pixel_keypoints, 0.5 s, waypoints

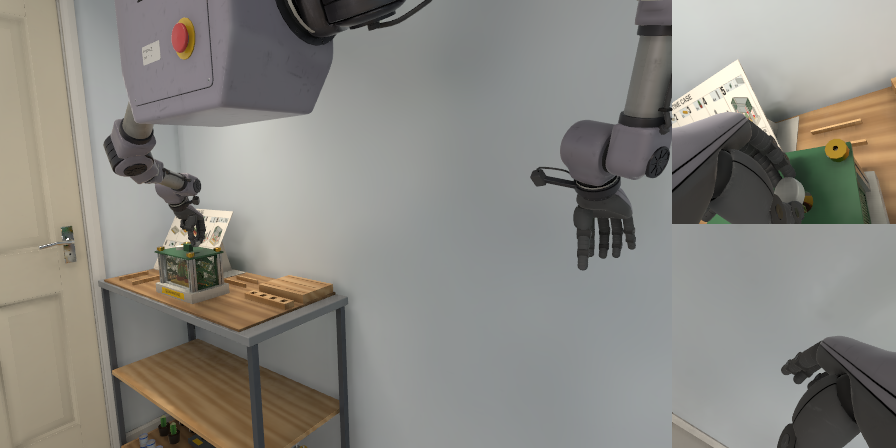R 460 60 767, 4 99 14, 66 -13 74, 96, tips 15 -12 123, 26 105 124, 5 106 125, -16 106 122, -40 102 103. L -484 58 1468, 3 99 14, -19 14 -97, 21, tips 15 -28 124, 22 -65 125, 5 -65 125, -12 -43 56, -28 -40 51. Base. Camera 453, -4 -99 -14

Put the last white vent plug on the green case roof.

R755449500 L359481503359533508363531498t502486496i499507498m500507497r500500500l500500500 B500500500
